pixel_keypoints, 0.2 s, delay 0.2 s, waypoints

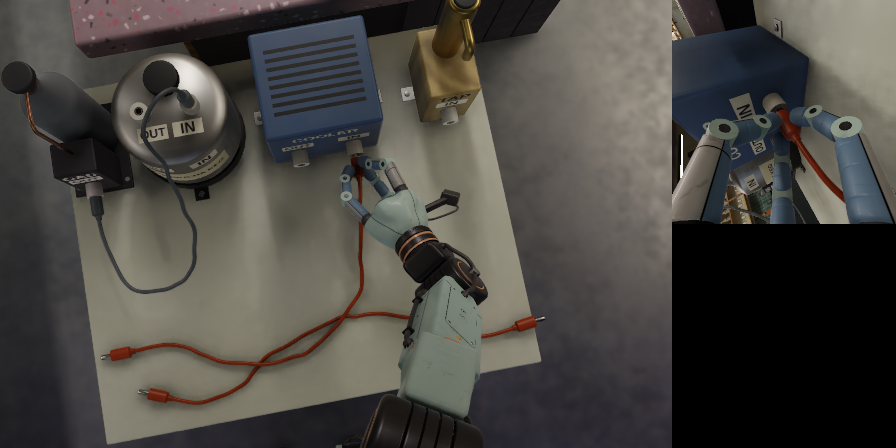R 39 -84 1051, -46 -71 53, -39 70 59, 15, tips 0 -12 145, 16 6 146, -16 6 146. Base. Camera 1096, 0 -12 -99

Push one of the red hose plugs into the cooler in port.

R564507501531407498518442505t500491500i505505500m495505500 B500500500
